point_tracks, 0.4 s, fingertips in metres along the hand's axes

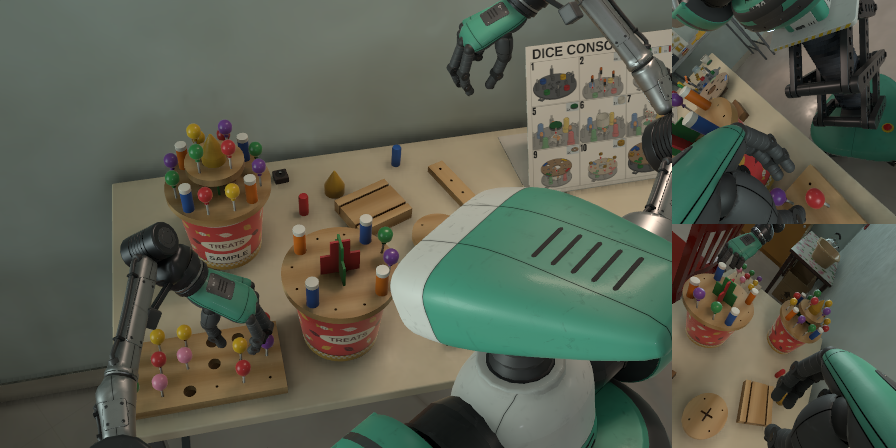R 234 -230 1264, 1 68 73, -98 16 -13, 22, tips 15 28 125, 24 65 126, 7 65 126, -10 40 66, -22 40 59. L -152 181 1185, 1 69 73, -100 -6 6, 33, tips 15 -23 125, 24 -71 125, 6 -71 125, -10 -40 66, -21 -39 60. Base. Camera 1126, 0 -68 -73
0: (487.6, 17.7, 1.176)
1: (490.3, 80.4, 1.267)
2: (465.7, 83.9, 1.261)
3 thumb: (0.015, 0.028, 0.125)
4 index: (0.024, 0.065, 0.126)
5 middle: (0.007, 0.065, 0.126)
6 ring: (-0.010, 0.040, 0.066)
7 little: (-0.022, 0.040, 0.059)
10: (227.6, 292.5, 1.098)
11: (218.9, 339.9, 1.187)
12: (253.2, 342.2, 1.184)
13 thumb: (0.015, -0.023, 0.125)
14 index: (0.024, -0.071, 0.125)
15 middle: (0.006, -0.071, 0.125)
16 ring: (-0.010, -0.040, 0.066)
17 little: (-0.021, -0.039, 0.060)
base: (0.000, 0.000, 0.000)

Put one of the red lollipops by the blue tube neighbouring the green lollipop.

0: (487.8, 17.7, 1.176)
1: (490.5, 80.4, 1.267)
2: (465.9, 83.9, 1.261)
7 little: (-0.021, 0.040, 0.059)
10: (229.9, 306.3, 1.120)
11: (220.9, 351.4, 1.210)
12: (254.6, 353.6, 1.207)
17 little: (-0.021, -0.039, 0.059)
